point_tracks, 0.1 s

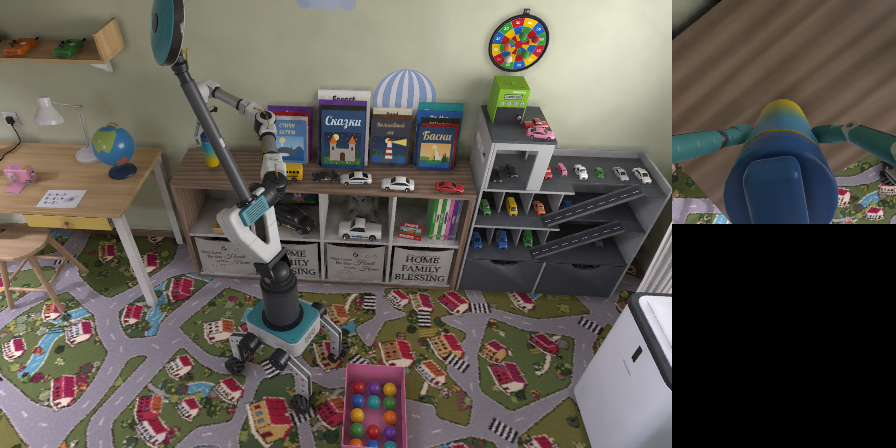R -658 -412 2480, 1 75 66, 36 62 -70, 58, tips 0 -37 198, 29 17 199, -32 18 199. Base. Camera 2213, 0 -75 -66
0: (203.9, 123.3, 2.400)
1: (207.0, 140.0, 2.507)
2: (209.6, 147.6, 2.452)
3: (0.000, -0.037, 0.198)
4: (0.029, 0.017, 0.199)
5: (-0.032, 0.018, 0.199)
base: (0.000, 0.000, 0.000)

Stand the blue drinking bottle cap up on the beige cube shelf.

0: (204.8, 127.0, 2.414)
1: (208.1, 144.2, 2.516)
2: (210.2, 150.3, 2.472)
3: (-0.001, -0.003, 0.190)
4: (0.001, 0.001, 0.190)
5: (0.007, -0.016, 0.179)
base: (0.000, 0.000, -0.001)
